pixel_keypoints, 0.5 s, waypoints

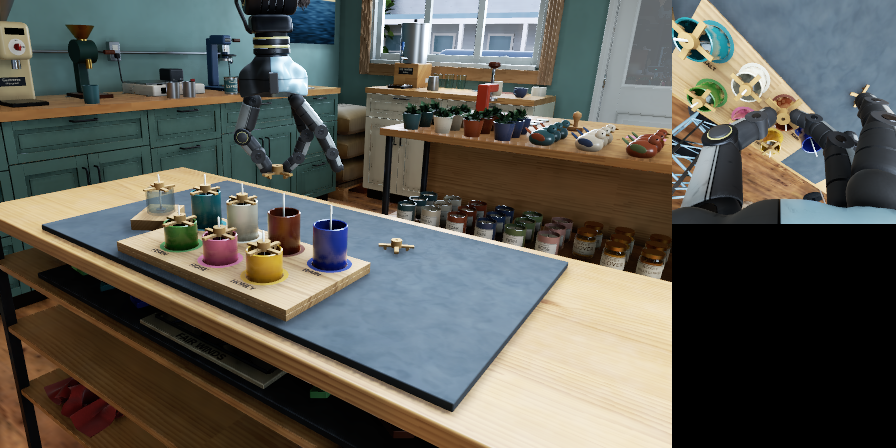R -102 -110 896, 1 94 33, 99 -6 11, 15, tips 0 -21 176, 30 100 174, 0 17 178, -30 100 174. Camera 365, 3 -95 -32

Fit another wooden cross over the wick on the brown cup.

R443300436440412439453411438t500503499i500500500m500496499r500499500
